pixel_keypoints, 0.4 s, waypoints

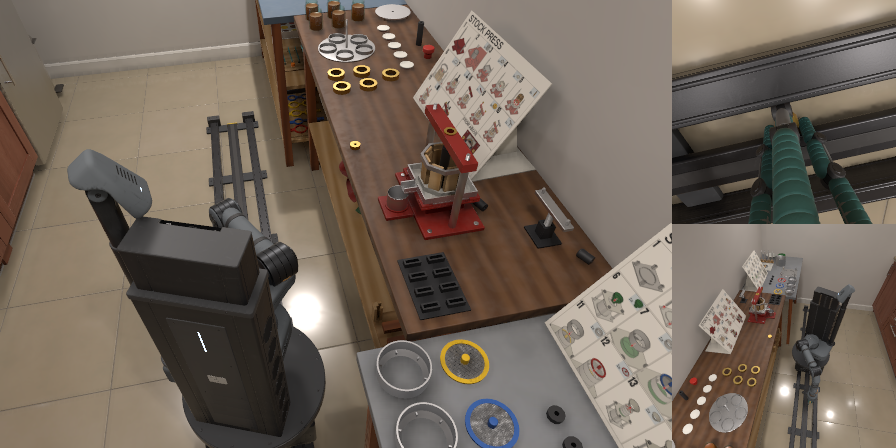R -390 301 1984, 1 70 72, -67 -53 52, 36. Base. Camera 1648, -1 -69 -72

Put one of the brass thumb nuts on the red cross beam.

R401581501410615499400601502 B500500500
